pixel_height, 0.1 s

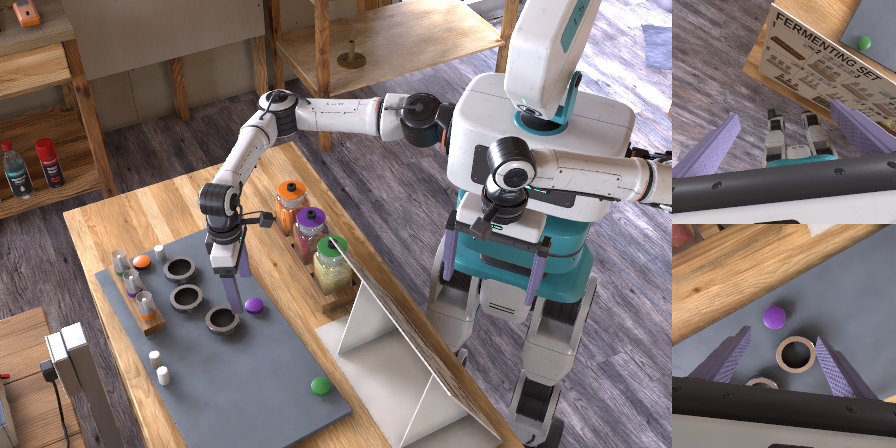R -213 1284 1142, 8 100 0, -8 0 -100, 92. L 247 1000 901, 0 100 0, -91 0 41, 128. Base. Camera 1374, -1 69 72, 100 1 0

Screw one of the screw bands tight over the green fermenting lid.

R225304063499483508500 L488282375500500500500 B500500500
